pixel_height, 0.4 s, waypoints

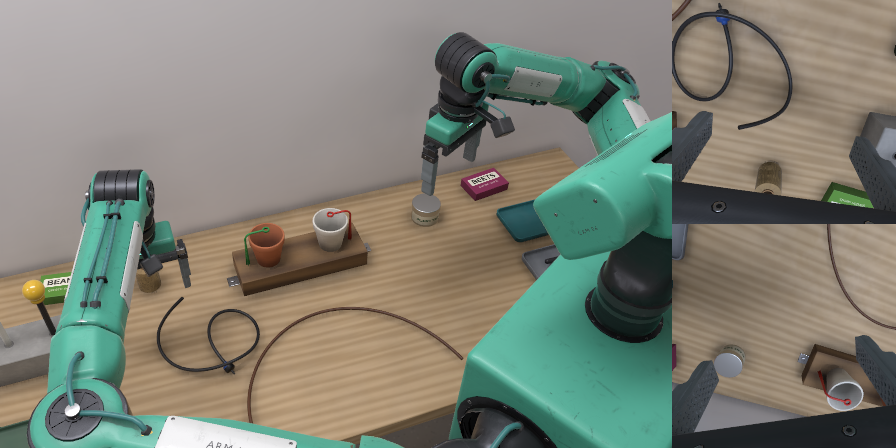R 196 760 903, 0 100 0, -67 0 -74, 110. L -304 874 736, 0 100 0, -94 0 -34, 110. Camera 1059, 0 70 71, 100 0 0

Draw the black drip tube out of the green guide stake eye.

done
